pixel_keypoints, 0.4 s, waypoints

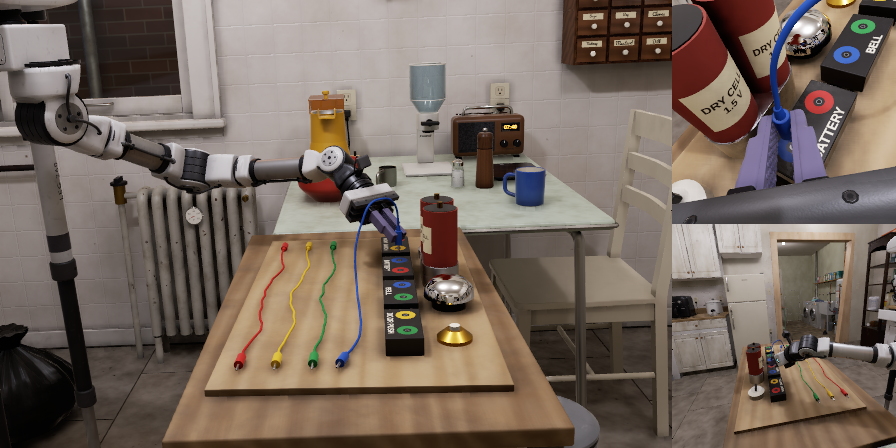R 117 20 1427, 52 66 -55, -82 19 -55, 13. Camera 496, -4 -96 -26

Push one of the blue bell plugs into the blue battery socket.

R527460501562516498555519503
